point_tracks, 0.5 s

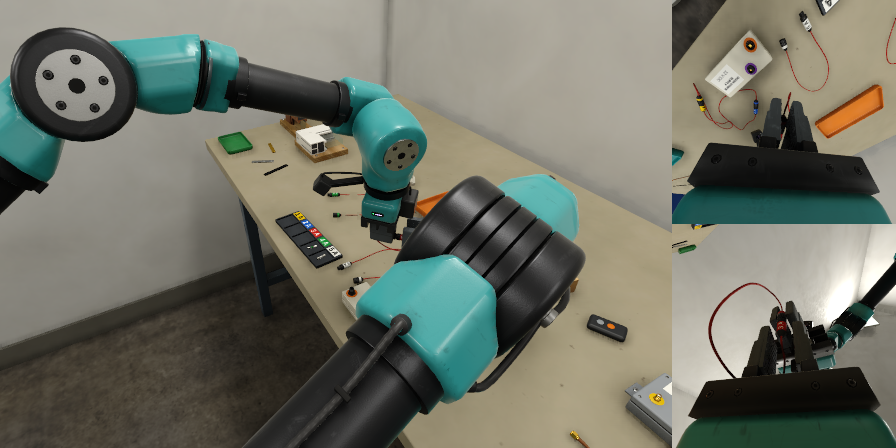R 126 16 723, -94 -18 30, -35 52 -78, 23. L 80 11 738, 3 68 74, 33 -70 63, 11. Camera 600, -4 -81 -59
0: (486.2, 246.8, 0.688)
1: (413.5, 225.6, 0.740)
2: (408.0, 239.5, 0.707)
10: (386.2, 175.6, 0.650)
11: (384.7, 222.9, 0.748)
12: (380.0, 235.9, 0.728)

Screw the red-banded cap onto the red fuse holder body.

0: (485.4, 252.3, 0.683)
1: (410.9, 231.6, 0.720)
2: (408.3, 243.4, 0.716)
10: (386.2, 175.6, 0.650)
11: (383.9, 225.1, 0.744)
12: (380.8, 233.5, 0.732)
